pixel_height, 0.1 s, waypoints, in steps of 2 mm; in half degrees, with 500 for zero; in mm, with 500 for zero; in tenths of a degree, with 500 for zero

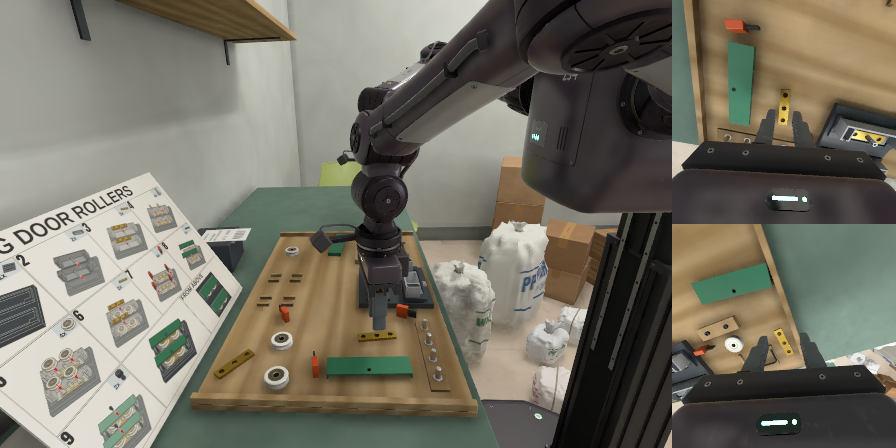R 92 319 888, 0 100 0, 32 0 95, 45. L 54 347 471, 0 100 0, -9 0 100, 24. Base. Camera 1221, -1 36 93, 100 4 0

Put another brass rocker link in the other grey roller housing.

R373212451 L377319433499502500500 B500500500
